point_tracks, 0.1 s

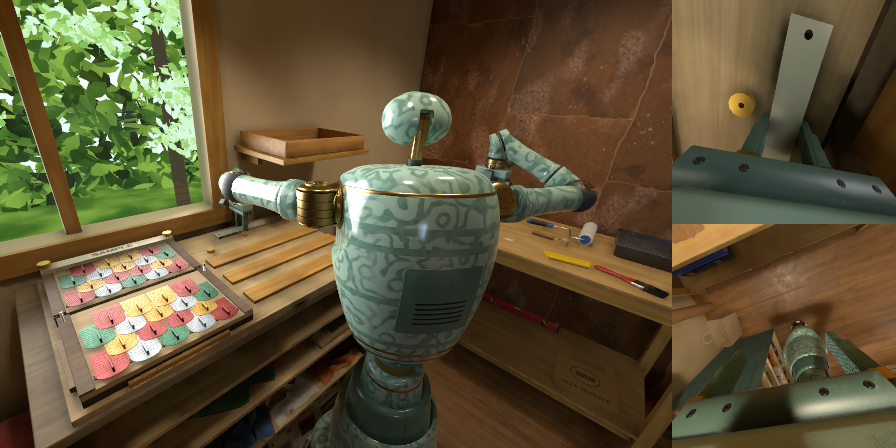R 562 -93 1127, -7 91 40, 65 34 -68, 110. L -395 16 1259, -7 92 38, -72 -31 62, 39. Base. Camera 567, 6 -92 -40
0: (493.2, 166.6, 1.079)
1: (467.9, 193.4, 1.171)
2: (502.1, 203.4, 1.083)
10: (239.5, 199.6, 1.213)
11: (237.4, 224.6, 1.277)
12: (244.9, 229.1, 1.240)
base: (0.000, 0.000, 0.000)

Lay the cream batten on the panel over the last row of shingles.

0: (493.3, 166.7, 1.079)
1: (468.0, 193.4, 1.171)
2: (502.2, 203.4, 1.083)
10: (239.6, 198.4, 1.210)
11: (239.9, 224.9, 1.262)
12: (242.4, 226.4, 1.250)
